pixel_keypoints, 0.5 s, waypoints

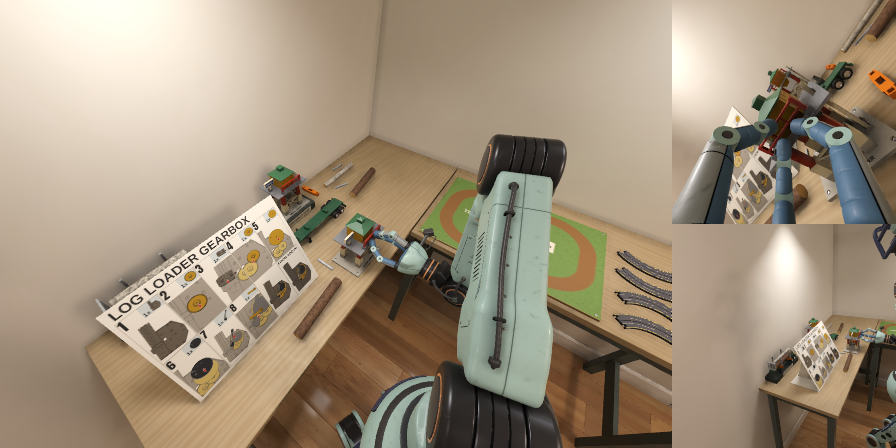R 122 42 751, -79 -48 38, -3 65 76, 18, tips 0 -17 147, 15 8 147, -14 8 146. Base. Camera 719, 0 -67 -74

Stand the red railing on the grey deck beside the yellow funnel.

R586560479551515464546536495t500482500i515509500m484509500
